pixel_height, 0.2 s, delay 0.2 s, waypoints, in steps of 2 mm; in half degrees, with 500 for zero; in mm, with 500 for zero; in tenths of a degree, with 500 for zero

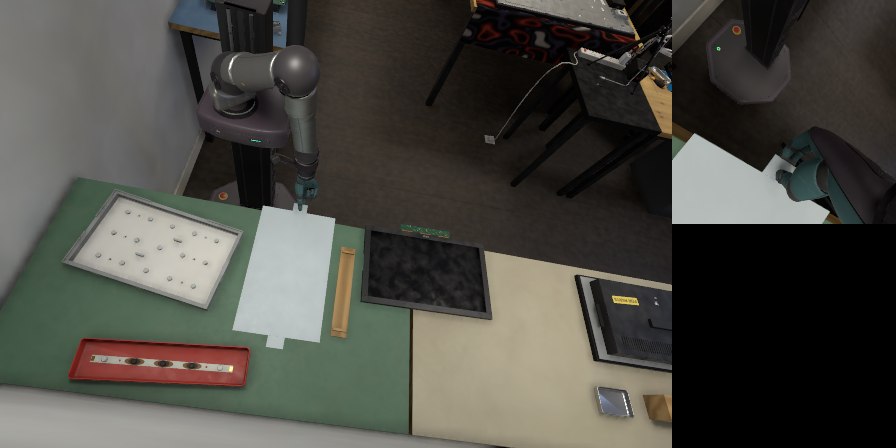R 48 1064 618, -1 69 -72, 15 71 68, 0, tips 15 44 122, 23 56 124, 7 56 125, -9 41 58, -21 41 52. Base. Camera 1922, 15 87 46, 99 -16 0

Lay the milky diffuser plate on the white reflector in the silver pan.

R300201450500500510500t509544467i495476487m497473481r500500500l500500500 B500500500
